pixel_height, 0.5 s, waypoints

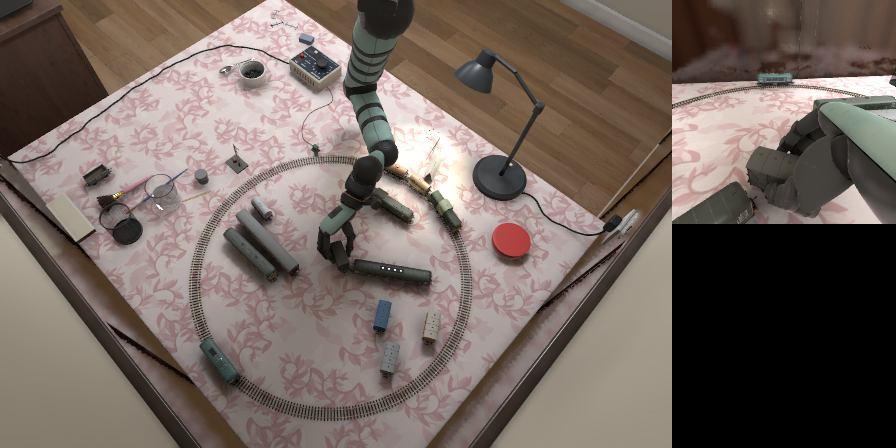R 21 1140 514, 15 80 -58, -92 -10 -37, 27, tips 15 25 124, 22 68 125, 5 67 125, -12 65 122, -32 64 109. Base. Camera 1191, 1 88 47, 100 -1 0

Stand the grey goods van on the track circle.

R329250106500500500485t501515496i499493498m500497499r500497499l500500500 B500500500
